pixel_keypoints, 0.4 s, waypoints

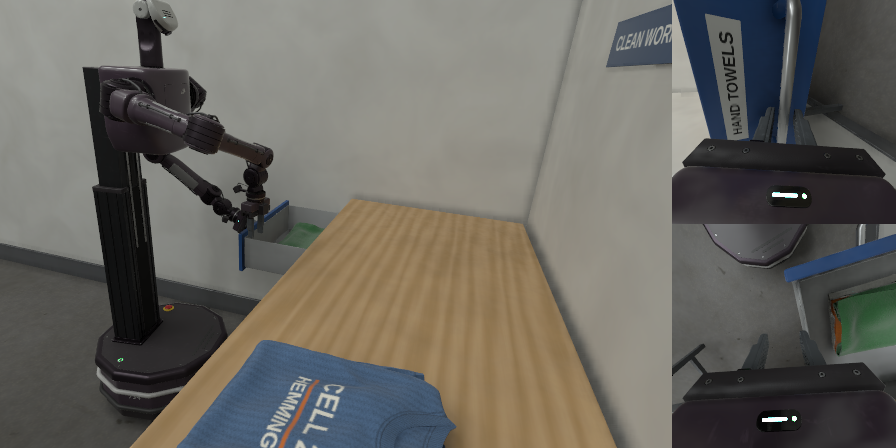R -291 29 1484, -7 93 35, 45 -29 85, 44. L -331 35 1814, 84 54 -6, -46 78 42, 27. Base. Camera 1372, 7 -93 -36

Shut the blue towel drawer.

R419463500 L403489500424514498426506501 B500500500
